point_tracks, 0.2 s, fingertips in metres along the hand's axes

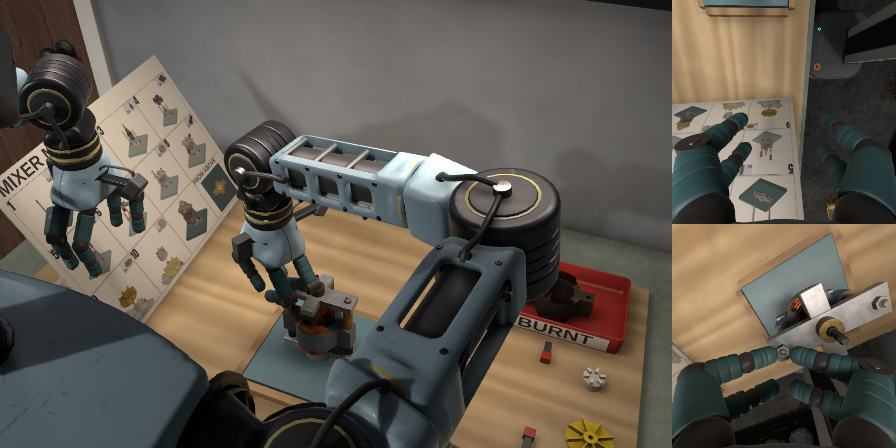R -80 94 887, 2 77 64, 64 48 -60, 10, tips 19 -13 109, 19 13 109, -19 12 108, -19 -12 109. L -306 23 867, 2 77 64, -39 59 -70, 74, tips 18 45 131, 19 -45 131, -19 -45 131, -19 45 131. Base. Camera 780, -1 -77 -64
0: (269.2, 224.0, 0.811)
1: (270.2, 286.1, 0.896)
2: (282.8, 297.9, 0.878)
3 thumb: (0.019, -0.013, 0.109)
4 index: (0.019, 0.013, 0.109)
5 middle: (-0.019, 0.012, 0.108)
6 ring: (-0.019, -0.012, 0.109)
10: (80.1, 166.0, 0.790)
11: (81.0, 263.1, 0.834)
12: (126.4, 219.6, 0.900)
13 thumb: (0.018, 0.045, 0.131)
14 index: (0.019, -0.045, 0.131)
15 middle: (-0.019, -0.045, 0.131)
16 ring: (-0.019, 0.045, 0.131)
base: (0.000, 0.000, 0.000)

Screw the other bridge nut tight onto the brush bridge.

0: (270.3, 224.4, 0.811)
1: (270.0, 286.4, 0.896)
2: (283.5, 298.4, 0.879)
3 thumb: (0.019, -0.014, 0.109)
5 middle: (-0.019, 0.013, 0.109)
10: (80.1, 165.9, 0.790)
11: (80.8, 263.1, 0.834)
12: (126.5, 219.3, 0.900)
13 thumb: (0.018, 0.046, 0.131)
